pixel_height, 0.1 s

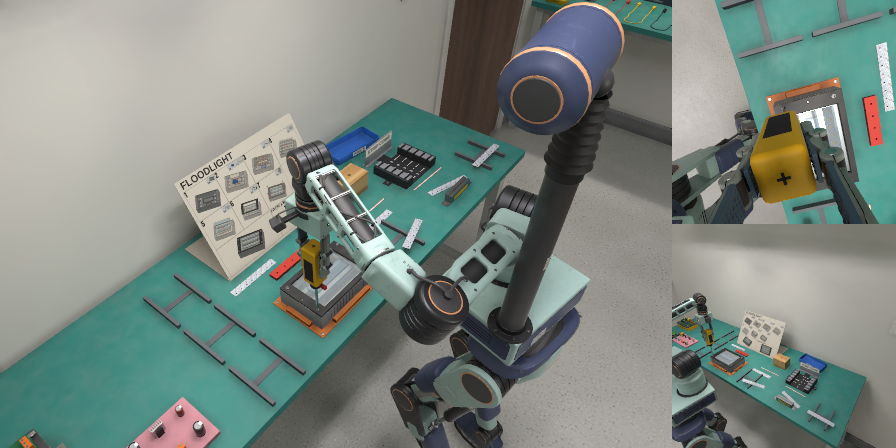R -58 887 802, 0 100 -1, -77 0 64, 41. Base. Camera 1112, -1 69 72, 100 1 0

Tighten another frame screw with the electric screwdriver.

R314265220500501500490 B500500500
